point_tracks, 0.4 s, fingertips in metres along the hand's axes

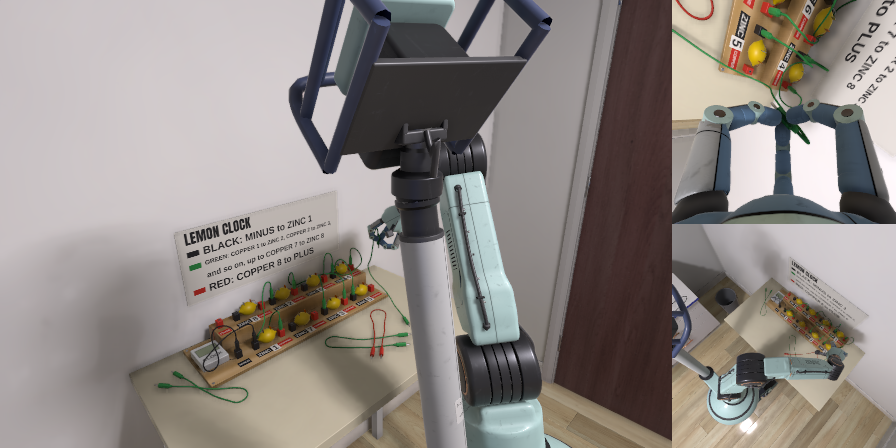R 135 53 1258, -45 62 65, -49 -77 40, 8, tips 0 -12 131, 12 5 132, -11 5 132. Base. Camera 697, -4 -94 -34
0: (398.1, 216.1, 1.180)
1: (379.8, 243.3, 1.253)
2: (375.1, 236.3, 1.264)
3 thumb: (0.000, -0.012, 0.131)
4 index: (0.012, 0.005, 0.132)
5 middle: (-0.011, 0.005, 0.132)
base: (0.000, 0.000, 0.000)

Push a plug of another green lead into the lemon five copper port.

0: (395.4, 245.3, 1.247)
1: (373.4, 264.3, 1.325)
2: (370.0, 259.3, 1.327)
3 thumb: (0.000, -0.013, 0.132)
4 index: (-0.005, 0.002, 0.119)
5 middle: (0.006, 0.003, 0.120)
